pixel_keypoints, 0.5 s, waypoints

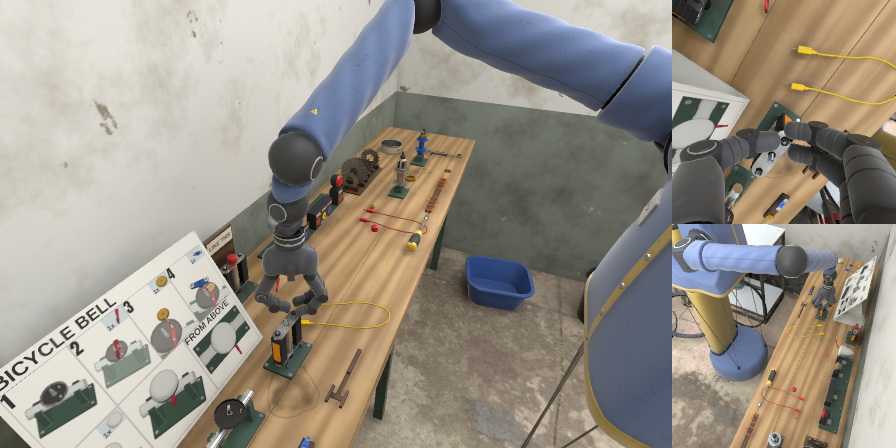R -94 186 859, -2 84 54, 99 -4 11, 6, tips 0 -16 159, 15 9 158, -15 15 161. Base. Camera 736, 2 -84 -54

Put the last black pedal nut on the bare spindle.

R453561499452627497460624501t500506498i500498500m500493497 B500500500
